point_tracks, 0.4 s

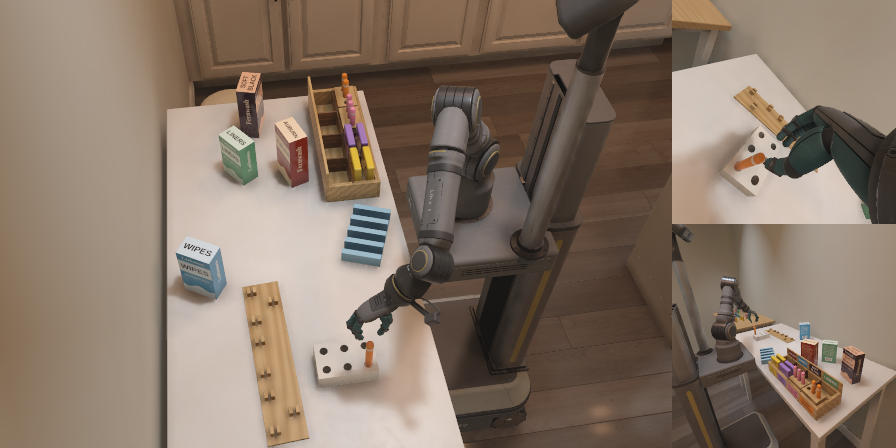R 69 217 1401, -1 65 76, -99 11 -11, 28, tips 12 19 104, 18 60 105, 4 59 105. Base. Camera 1373, 1 -65 -76
0: (372.9, 297.6, 1.310)
1: (381.3, 330.3, 1.404)
2: (357.9, 333.4, 1.399)
3: (0.012, 0.019, 0.104)
4: (0.018, 0.060, 0.105)
5: (0.004, 0.059, 0.105)
base: (0.000, 0.000, 0.000)

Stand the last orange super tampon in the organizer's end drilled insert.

0: (373.1, 299.7, 1.315)
1: (381.5, 332.3, 1.409)
2: (358.1, 335.4, 1.403)
3: (0.013, 0.020, 0.105)
